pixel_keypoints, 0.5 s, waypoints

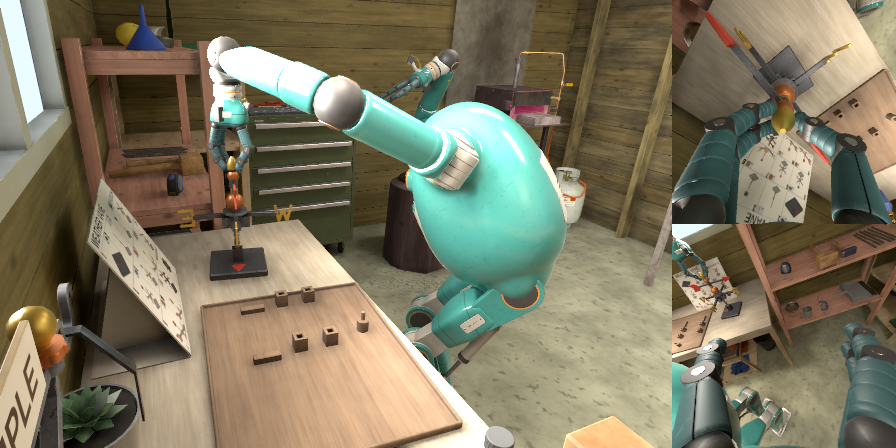R 192 -431 1514, -83 55 -9, -22 -17 96, 126, tips 0 -75 146, 12 74 147, -12 74 147. L -237 -137 1027, -2 92 38, 89 19 -41, 16, tips 0 18 145, 12 -15 147, -12 -15 146. Base. Camera 525, 2 -93 -37

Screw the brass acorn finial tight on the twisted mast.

R584281500 L393329500404411497390407503t500504500i500496500m500496500 B500500500
